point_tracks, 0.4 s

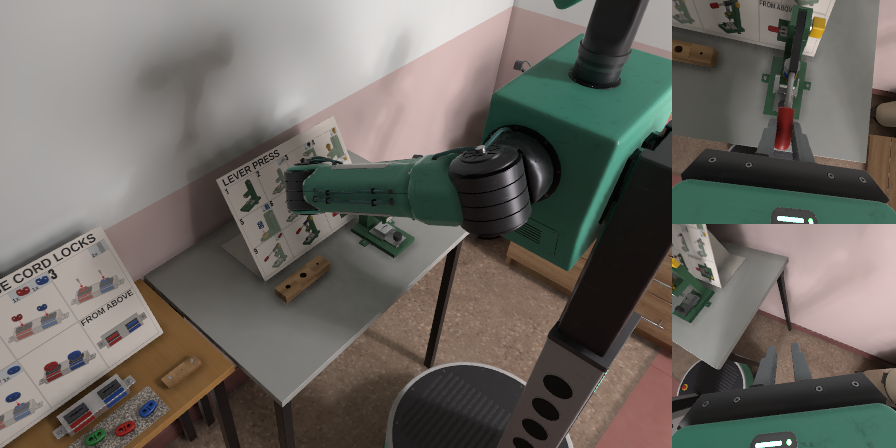R 499 -332 1657, -67 48 57, 14 -67 73, 21. L 214 -31 1401, -35 44 83, 68 -49 55, 21. Base. Camera 1081, 1 -74 -68
0: (529.6, 91.9, 1.589)
1: (496.3, 119.4, 1.641)
2: (495.2, 112.4, 1.672)
10: (439.9, 188.6, 1.302)
11: (421.3, 207.5, 1.412)
12: (411.9, 215.1, 1.390)
base: (0.000, 0.000, 0.000)

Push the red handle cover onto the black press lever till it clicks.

0: (529.3, 91.9, 1.589)
1: (496.0, 119.4, 1.642)
2: (494.9, 112.4, 1.672)
10: (441.8, 190.3, 1.301)
11: (421.3, 209.4, 1.409)
12: (414.2, 215.2, 1.391)
